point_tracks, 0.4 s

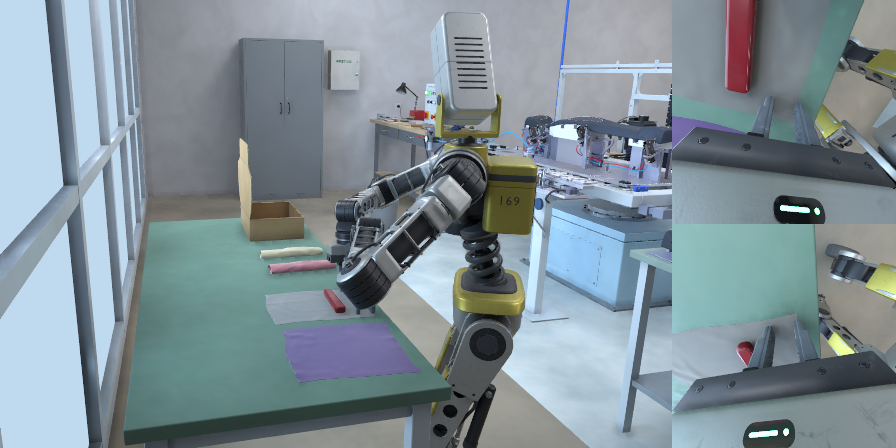R 34 171 1624, 1 99 15, 97 -5 26, 28. L 72 210 1476, -4 94 34, 97 -5 26, 28. Base. Camera 580, 2 -97 -25
0: (347.2, 242.4, 1.607)
1: (339.0, 285.9, 1.618)
2: (355.7, 284.7, 1.630)
10: (366.6, 263.1, 1.435)
11: (373.0, 306.2, 1.482)
12: (354.7, 307.9, 1.470)
base: (0.000, 0.000, 0.000)

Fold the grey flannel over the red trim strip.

0: (347.1, 244.8, 1.608)
1: (338.9, 288.3, 1.620)
2: (355.5, 287.1, 1.632)
10: (366.6, 264.7, 1.436)
11: (372.9, 307.7, 1.483)
12: (354.6, 309.4, 1.471)
